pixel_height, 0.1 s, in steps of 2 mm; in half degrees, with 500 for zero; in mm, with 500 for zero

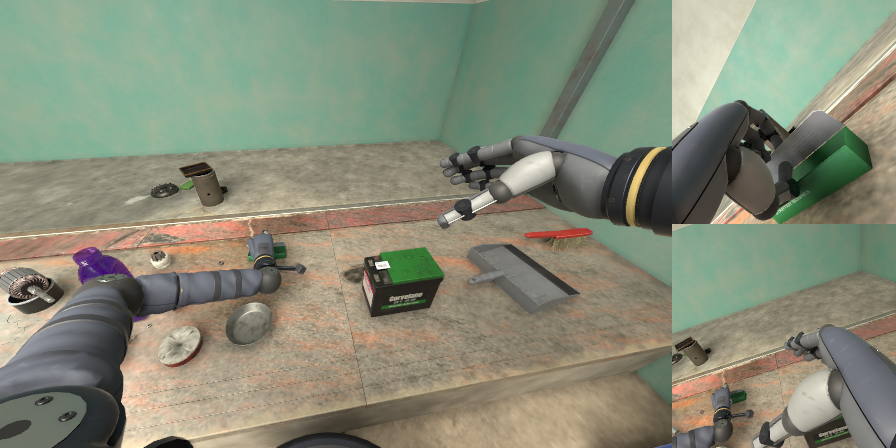R 143 141 259, -75 57 35, 34 -13 93, 96, tips 15 -12 123, 21 106 124, 4 106 125, -13 107 122, -28 104 102. L -258 566 611, -39 67 63, 9 71 -70, 4, tips 18 -34 106, 18 -61 108, 7 -44 68, -10 -41 61, -21 -40 55. Camera 940, 0 61 79, 100 0 0

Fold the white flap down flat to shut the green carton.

R449187400 L263244190484500498504t500503501i500498501m500500505r500500502l501500502
